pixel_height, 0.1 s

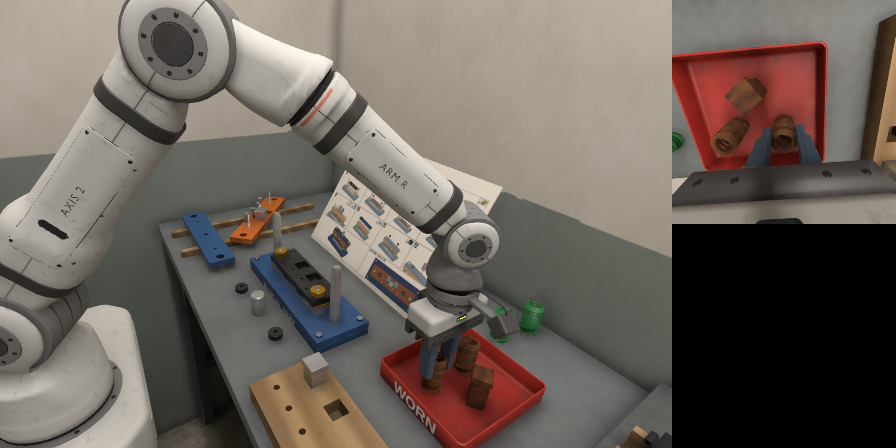R 170 438 424, 0 100 0, -85 0 -53, 30. Base. Camera 490, 2 44 90, 100 -4 0

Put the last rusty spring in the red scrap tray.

R435364050500500500513 B500500500
